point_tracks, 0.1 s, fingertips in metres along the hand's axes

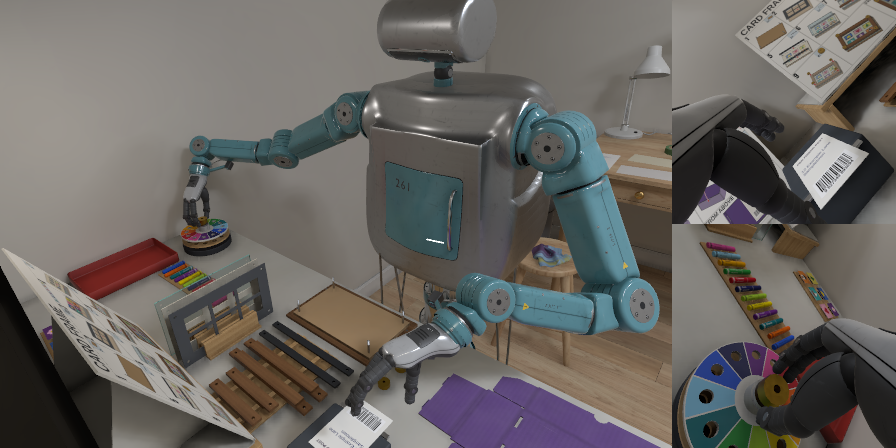R -425 -16 1375, 7 89 46, -34 45 -82, 39, tips 15 20 124, 24 74 126, 7 74 125. L 73 268 668, -35 92 20, 80 17 58, 96, tips 15 12 123, 21 -106 124, 4 -106 125. Base. Camera 1496, -8 -89 -46
0: (191.6, 182.5, 1.320)
1: (205.6, 213.8, 1.400)
2: (194.4, 222.1, 1.351)
3 thumb: (0.015, 0.020, 0.124)
4 index: (0.024, 0.074, 0.126)
5 middle: (0.007, 0.074, 0.125)
10: (412.3, 330.4, 0.644)
11: (408.9, 396.1, 0.702)
12: (353.1, 400.7, 0.635)
13 thumb: (0.015, 0.012, 0.123)
14 index: (0.021, -0.106, 0.124)
15 middle: (0.004, -0.106, 0.125)
base: (0.000, 0.000, 0.000)

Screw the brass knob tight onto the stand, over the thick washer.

0: (191.8, 182.6, 1.320)
1: (205.7, 213.8, 1.400)
2: (194.8, 222.2, 1.351)
10: (412.6, 330.1, 0.644)
11: (409.1, 395.9, 0.702)
12: (353.4, 400.4, 0.635)
